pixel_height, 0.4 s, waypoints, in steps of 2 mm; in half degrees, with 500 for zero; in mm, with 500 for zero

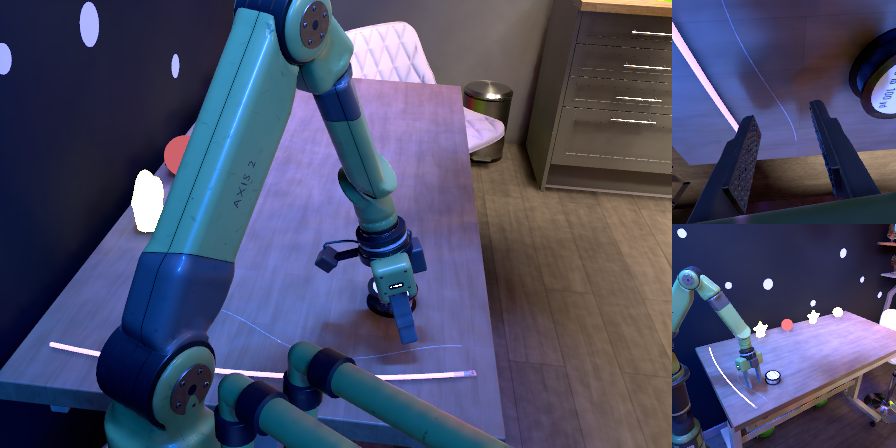R 121 595 765, 28 96 3, -10 0 99, 46. Camera 1512, 2 50 87, 100 -4 0

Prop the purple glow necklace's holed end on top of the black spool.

R416365451496500532484
